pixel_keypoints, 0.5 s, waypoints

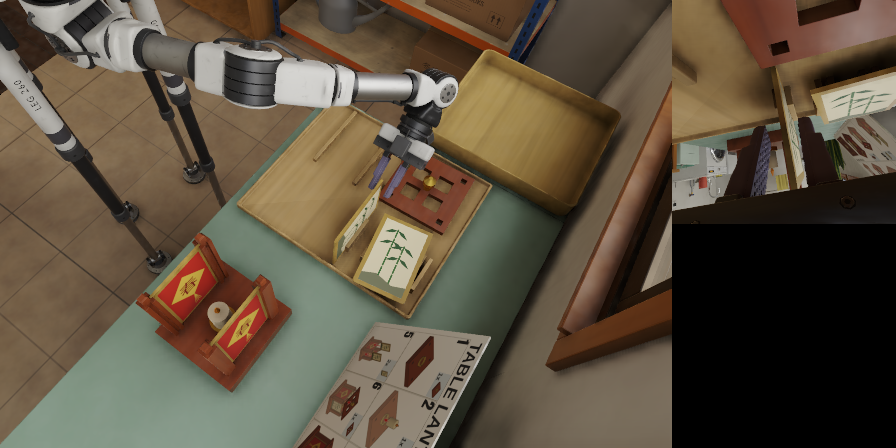R 94 -75 935, -46 85 27, 83 52 -22, 26. Base. Camera 875, 4 -45 -89

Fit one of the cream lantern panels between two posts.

R566384507528452507547468507 B500500500
